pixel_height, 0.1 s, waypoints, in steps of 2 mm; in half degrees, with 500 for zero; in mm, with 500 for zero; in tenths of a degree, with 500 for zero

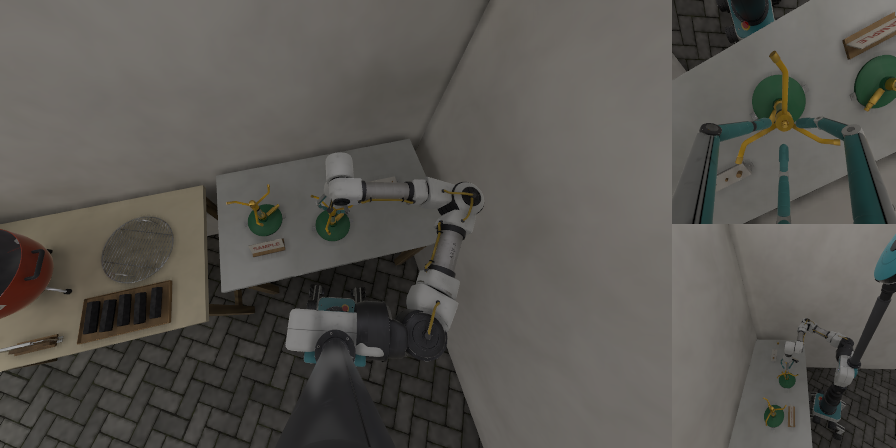R -13 827 394, -8 99 7, -71 -11 70, 43, tips 0 -28 199, 24 14 199, -24 14 199. Base. Camera 1029, 0 93 36, 100 0 0

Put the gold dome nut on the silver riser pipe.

R347196112518491519507t500497500i503502500m497501500 B500499500
